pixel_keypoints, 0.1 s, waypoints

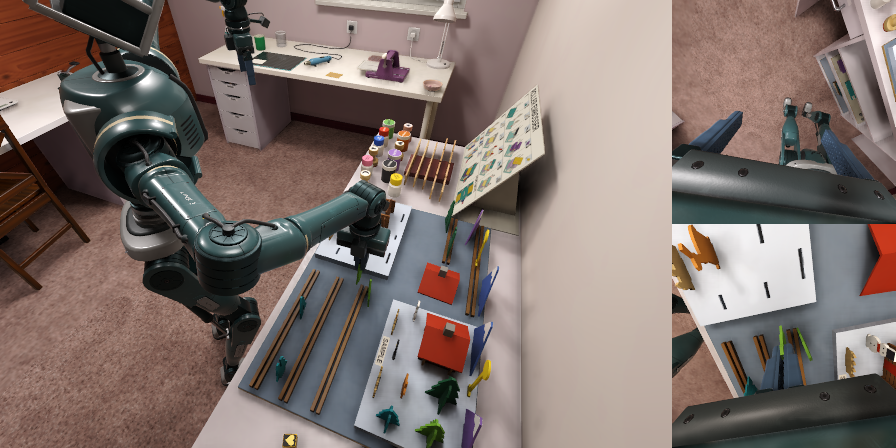R 60 97 796, 0 71 71, 94 25 -24, 3. L -282 -477 1038, 0 70 71, 41 65 -64, 110. Base. Camera 1601, 0 -71 -71

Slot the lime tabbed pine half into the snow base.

R530483547524533541530536544 L403212500 B500500500
